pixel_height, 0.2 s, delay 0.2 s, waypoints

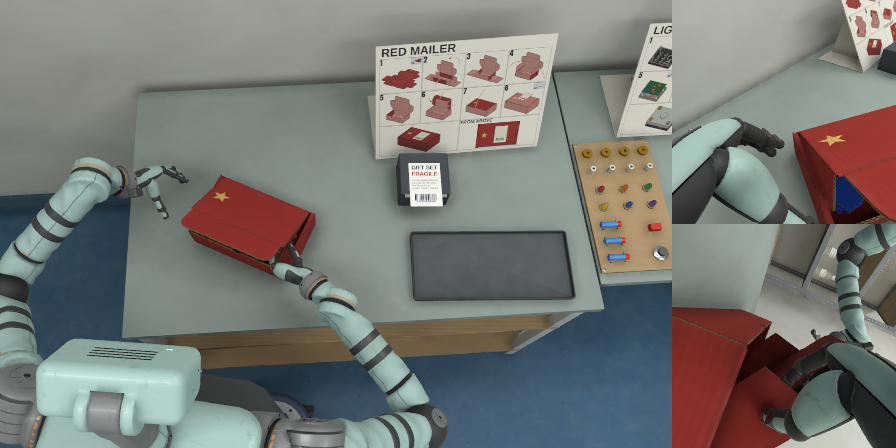R -108 1278 439, -11 38 92, -98 -20 -3, 3, tips 13 29 104, 17 52 103, 4 38 105. L -349 1225 536, 47 82 -31, -26 -21 -94, 81, tips 13 11 103, 18 -89 104, 3 -90 105. Base. Camera 1395, 1 93 36, 100 -1 0

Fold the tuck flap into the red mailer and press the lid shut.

R283245117500500500497t500511497i500501500m502485489 L226192153446478489500t500500500i500499500m500499501 B500501500
